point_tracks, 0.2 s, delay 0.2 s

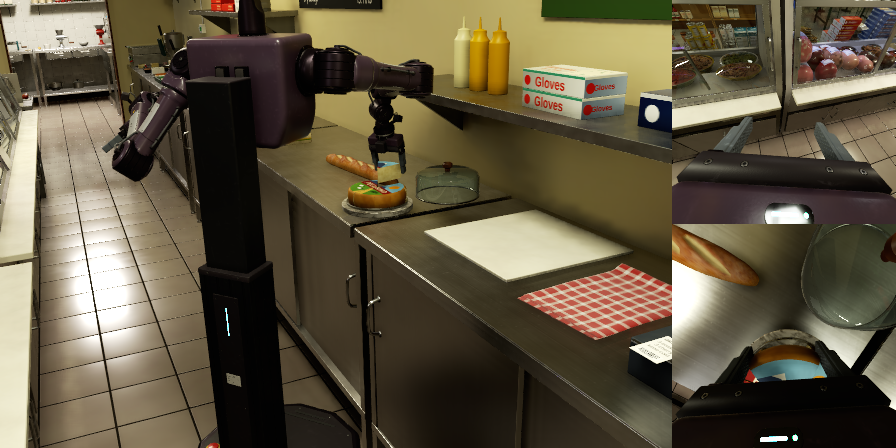R 183 -189 2283, 18 84 51, 84 14 -53, 88. L -722 -254 2171, -79 59 15, -6 -33 94, 89. Base. Camera 688, -5 -94 -33
0: (384.1, 134.6, 2.222)
1: (375.2, 165.5, 2.312)
2: (403.5, 168.5, 2.255)
10: (137.9, 121.0, 2.153)
11: (114.2, 140.3, 2.223)
12: (105.5, 147.6, 2.120)
base: (0.000, 0.000, 0.000)

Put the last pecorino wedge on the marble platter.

0: (384.7, 143.7, 2.234)
1: (377.0, 173.7, 2.323)
2: (403.5, 176.6, 2.271)
10: (137.8, 120.9, 2.152)
11: (114.0, 140.3, 2.221)
12: (105.4, 147.6, 2.118)
